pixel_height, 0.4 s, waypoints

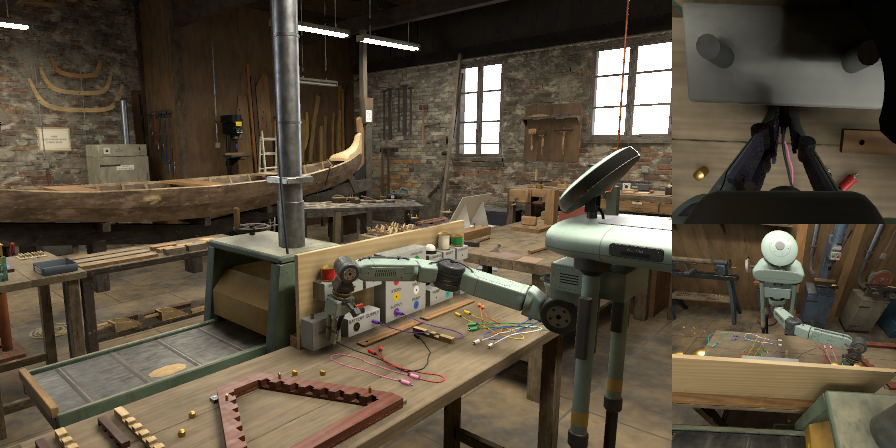R -18 640 1633, -18 97 17, 70 0 71, 13. Base. Camera 698, 0 16 99, 100 2 0

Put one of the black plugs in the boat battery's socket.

R331334056501501501495 B500500500
